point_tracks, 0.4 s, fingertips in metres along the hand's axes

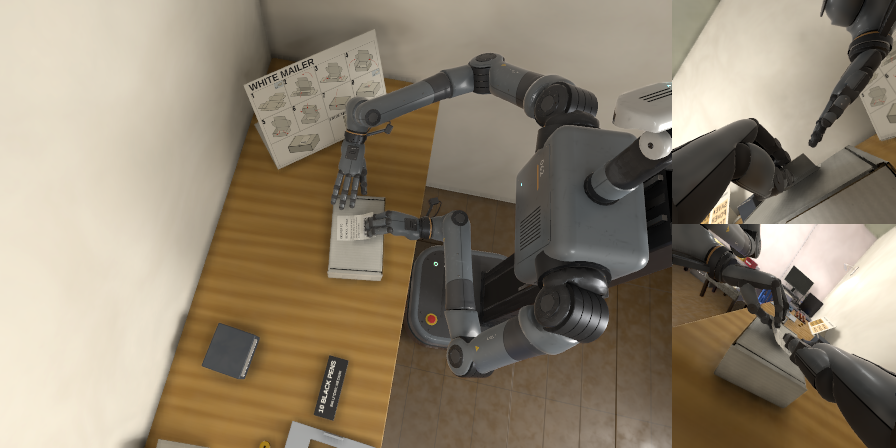R 52 -123 1346, -4 53 85, -24 82 -52, 28, tips 58 103 74, 33 143 97, 6 153 101, -22 144 97. L 99 3 1267, -81 17 56, 59 24 77, 0, tips 17 -40 123, 24 -52 124, 6 -53 124, -13 -51 120. Base. Camera 1309, -1 -33 -94
0: (355.3, 156.2, 1.244)
1: (353.8, 176.1, 1.359)
2: (350.4, 188.5, 1.333)
3 thumb: (0.058, 0.103, 0.074)
4 index: (0.033, 0.143, 0.097)
5 middle: (0.006, 0.153, 0.101)
6 ring: (-0.022, 0.144, 0.097)
10: (407.7, 216.7, 1.200)
11: (371.5, 224.9, 1.275)
12: (367.8, 223.2, 1.260)
13 thumb: (0.017, -0.040, 0.123)
14 index: (0.024, -0.052, 0.124)
15 middle: (0.006, -0.053, 0.124)
16 ring: (-0.013, -0.051, 0.120)
base: (0.000, 0.000, 0.000)

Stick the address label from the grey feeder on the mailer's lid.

0: (355.2, 171.3, 1.255)
1: (353.7, 189.8, 1.369)
2: (350.2, 202.3, 1.344)
5 middle: (0.006, 0.153, 0.102)
10: (407.6, 217.6, 1.199)
11: (371.5, 225.1, 1.275)
12: (367.8, 223.4, 1.260)
13 thumb: (0.018, -0.048, 0.120)
14 index: (0.023, -0.045, 0.121)
15 middle: (0.006, -0.049, 0.122)
